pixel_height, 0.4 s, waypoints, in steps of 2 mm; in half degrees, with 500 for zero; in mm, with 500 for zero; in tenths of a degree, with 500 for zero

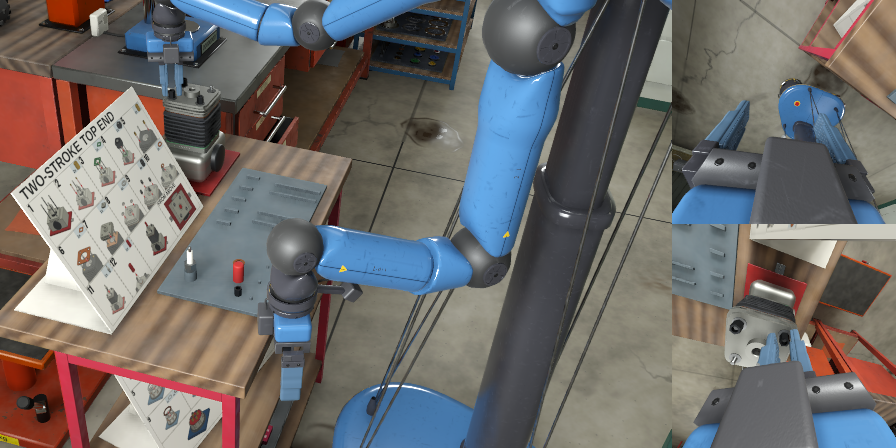R -297 759 1528, 0 100 0, -97 0 -24, 19. L -3 835 799, 0 100 0, -13 0 99, 94. Base. Camera 1775, 5 58 81, 100 -8 0

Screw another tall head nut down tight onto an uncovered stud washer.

R171088508500478500481 L286365470 B500500500
